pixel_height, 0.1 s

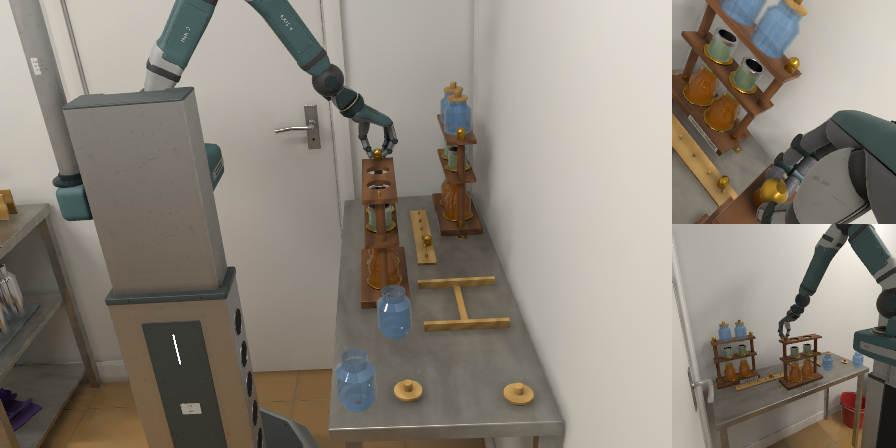R 60 537 1519, -1 100 6, 98 -1 19, 16, tips 15 31 124, 24 63 126, 6 61 125. Base. Camera 847, -4 43 90, 100 9 0

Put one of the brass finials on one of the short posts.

R377151310500500500485t500503499i500498499m500499500 B500500500
